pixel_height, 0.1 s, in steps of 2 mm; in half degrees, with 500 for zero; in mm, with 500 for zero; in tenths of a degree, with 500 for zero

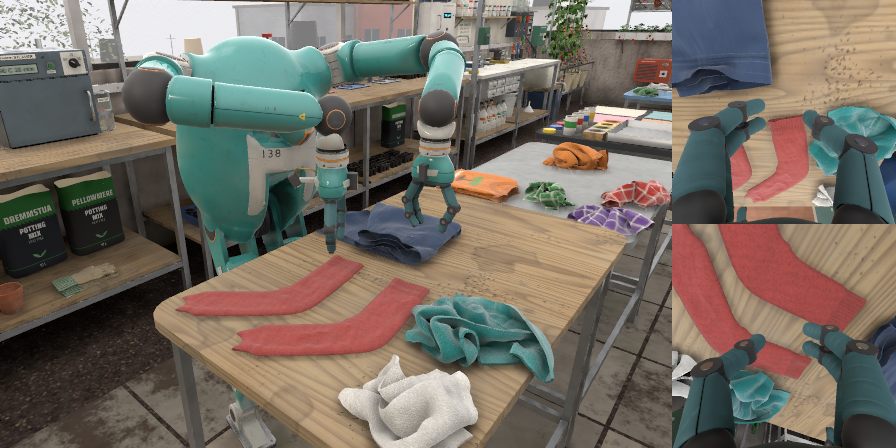R -10 391 843, 0 100 -1, 10 1 99, 41, tips 0 -29 146, 12 29 147, -12 29 147. L 192 393 923, 0 100 0, 72 0 -69, 41, tips 0 30 146, 12 -29 146, -12 -28 146. Base. Camera 1317, 0 39 92, 100 1 0

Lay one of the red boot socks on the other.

R332237463500500500499t500500500i500500500m500500500 L429221462500500500499t500500501i500500500m500500500 B506467512
